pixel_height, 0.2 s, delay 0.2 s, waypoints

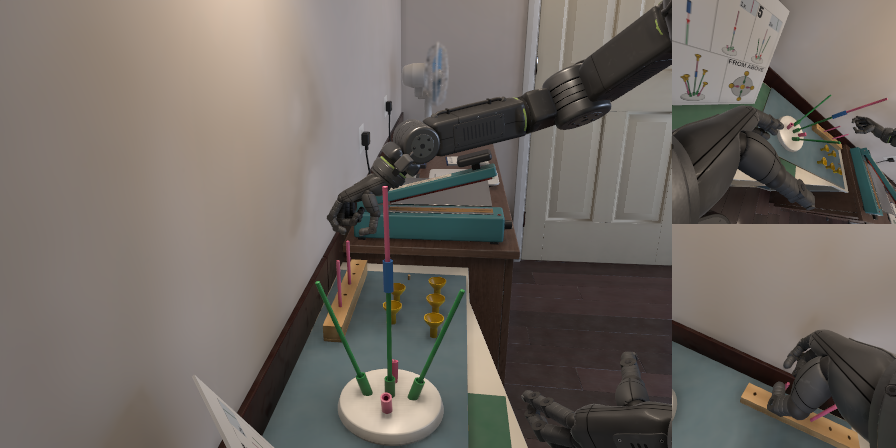R 12 372 914, -12 94 -33, -97 -4 26, 12, tips 14 22 91, 15 57 92, 5 37 62, -9 34 56, -18 33 50. L 219 342 443, 8 15 99, 89 -45 0, 81, tips 13 10 103, 18 -89 104, 3 -90 105, -11 -90 102, -24 -88 86. Base. Camera 533, -2 36 93, 100 5 0

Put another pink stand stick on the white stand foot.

R338245124500518496499i500500500m500500499r500500500l499500499 L579382191500499501500 B500501500
